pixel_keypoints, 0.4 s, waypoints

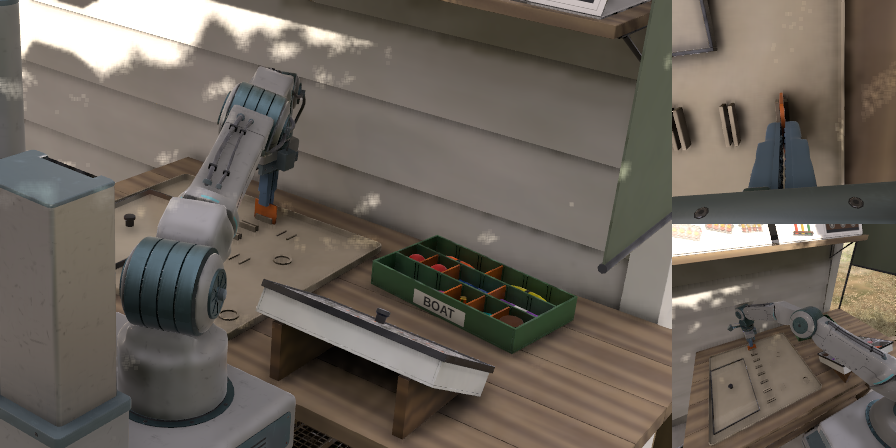R -135 -49 2143, -14 88 45, 57 -30 76, 2. Base. Camera 895, 7 -91 -41

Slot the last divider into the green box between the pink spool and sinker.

R438354494428442495433438493 B500500500
